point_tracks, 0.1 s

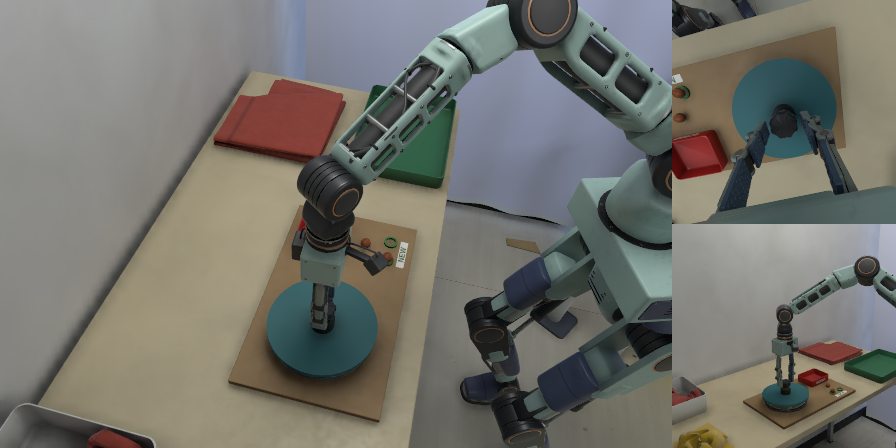R -21 137 918, -5 66 75, -20 73 -65, 53. Base. Camera 900, 5 -66 -75
0: (325.0, 260.4, 0.828)
1: (327.3, 285.7, 0.941)
2: (318.0, 320.9, 0.894)
base: (0.000, 0.000, 0.000)

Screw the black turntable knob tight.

0: (324.9, 260.5, 0.829)
1: (317.8, 285.6, 0.942)
2: (327.6, 321.0, 0.896)
